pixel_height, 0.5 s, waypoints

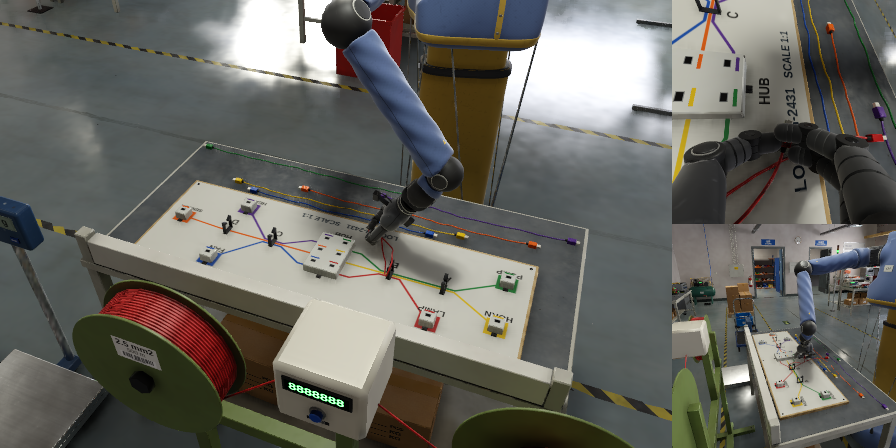R 106 1134 1314, -42 82 39, 49 -16 86, 0, tips 0 -14 162, 15 -2 157, -15 16 162. Base. Camera 1184, 0 64 76, 100 0 0

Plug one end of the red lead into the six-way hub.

R373231046t500511494i500499499m500481488 B500500500
